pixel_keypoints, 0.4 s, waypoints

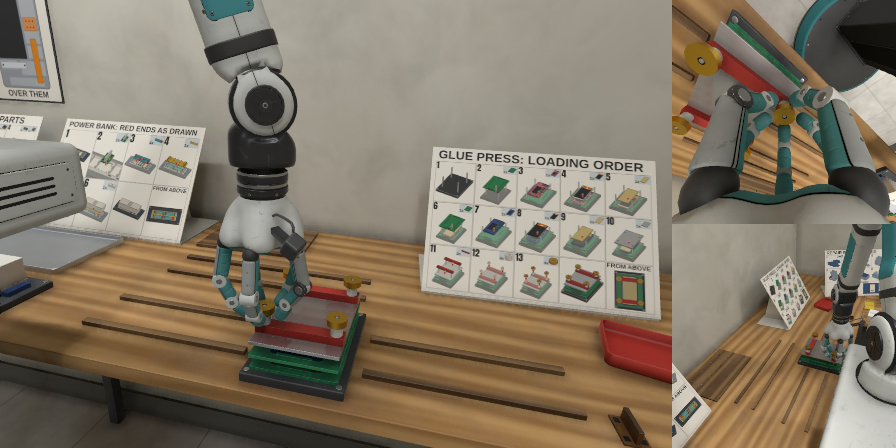R -93 105 504, -4 95 32, -90 -18 41, 33, tips 0 -25 147, 24 -8 147, 14 20 147, -14 20 146, -24 -8 146. Base. Camera 361, 4 -95 -32

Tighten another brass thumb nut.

R427489500439619523417618478t500506500i493502499m497495500r503495500l505502500 B500500500
